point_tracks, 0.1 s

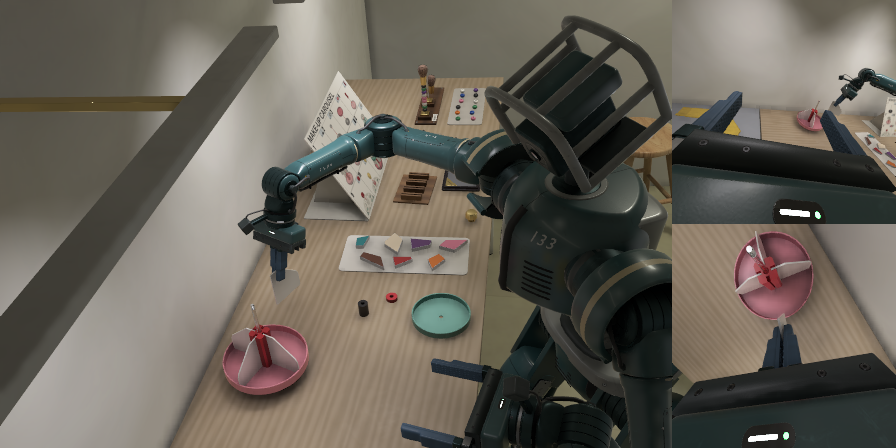R -125 109 1539, -5 92 39, -79 -28 55, 2. L 124 240 973, -89 -11 45, 43 -57 70, 110. Base. Camera 1171, -12 -80 -59
0: (278.6, 222.3, 1.493)
1: (281.3, 274.6, 1.533)
2: (273.8, 271.4, 1.545)
10: (512.1, 417.4, 0.919)
11: (440.4, 363.4, 1.018)
12: (408.4, 433.9, 0.927)
base: (0.000, 0.000, 0.000)

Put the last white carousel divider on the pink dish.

0: (266.3, 233.7, 1.462)
1: (269.9, 286.9, 1.502)
2: (262.6, 284.3, 1.512)
10: (512.1, 417.4, 0.919)
11: (440.4, 363.3, 1.018)
12: (408.4, 433.8, 0.927)
